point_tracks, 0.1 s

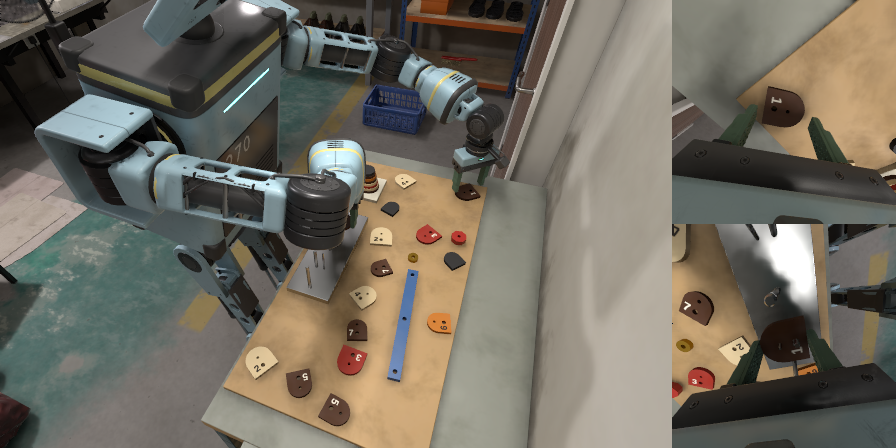R 11 -12 1045, 4 68 73, -93 -24 28, 61. L 382 -116 1167, 4 68 73, -95 26 -19, 72. Base. Camera 840, -4 -68 -73
0: (337.6, 183.4, 0.958)
1: (354.1, 222.3, 1.034)
2: (325.0, 214.7, 1.057)
10: (476.4, 148.9, 1.079)
11: (453.1, 186.5, 1.159)
12: (481.3, 179.0, 1.176)
base: (0.000, 0.000, 0.000)

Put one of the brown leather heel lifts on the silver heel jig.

0: (337.9, 191.3, 0.976)
1: (352.5, 228.5, 1.053)
2: (327.0, 221.8, 1.074)
10: (474.5, 154.2, 1.092)
11: (451.6, 191.0, 1.171)
12: (479.5, 183.5, 1.189)
